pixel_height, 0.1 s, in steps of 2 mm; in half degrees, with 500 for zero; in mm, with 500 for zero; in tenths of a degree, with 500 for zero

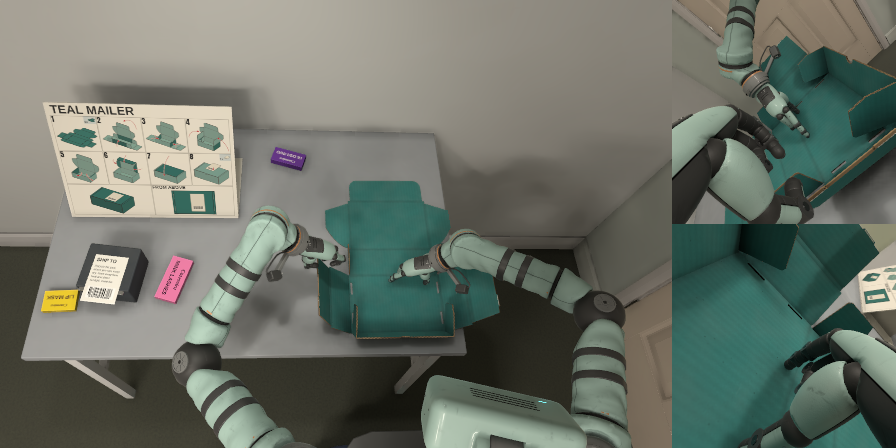R 267 1178 484, 0 100 0, -100 0 5, 51, tips 12 -4 105, 13 83 105, 5 36 62. L 49 1041 458, 11 99 2, -99 11 -10, 13, tips 14 -22 90, 14 -58 92, 5 -37 61. Base. Camera 1974, 6 88 48, 100 -7 0

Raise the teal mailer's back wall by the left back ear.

R409277406500500500499t500500500i500500500m500500500 L335251466499500508502t500501500i499498500m500500501 B500500500
